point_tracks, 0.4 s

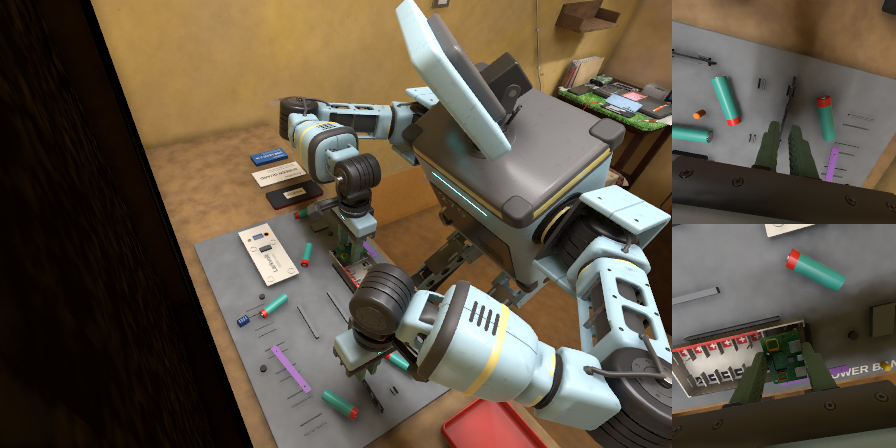R 30 56 839, -5 73 68, -51 -61 61, 43. L 50 249 623, -5 73 68, -86 32 -40, 14. Base. Camera 1483, 5 -73 -68
0: (352.3, 208.0, 0.757)
1: (355.4, 256.4, 0.820)
2: (341.0, 238.7, 0.859)
10: (373.0, 332.0, 0.541)
11: (356.1, 373.4, 0.617)
12: (372.3, 364.0, 0.630)
base: (0.000, 0.000, 0.000)

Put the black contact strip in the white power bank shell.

0: (352.2, 208.6, 0.759)
1: (354.5, 255.8, 0.824)
2: (341.7, 240.1, 0.858)
10: (372.2, 332.3, 0.545)
11: (356.0, 373.7, 0.620)
12: (372.1, 364.4, 0.633)
